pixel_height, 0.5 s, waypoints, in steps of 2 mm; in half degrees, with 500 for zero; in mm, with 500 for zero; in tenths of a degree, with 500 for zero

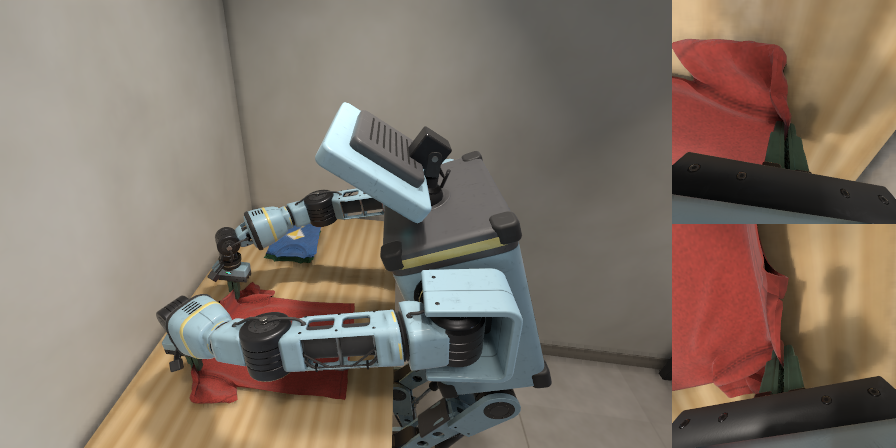R -333 834 868, -1 100 -8, -99 0 14, 3. L -374 838 601, -1 100 7, -99 -2 13, 3. Base. Camera 1650, 0 54 84, 100 -1 0

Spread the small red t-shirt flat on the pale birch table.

R234295404500500500503 L195366402500500500497 B499500500
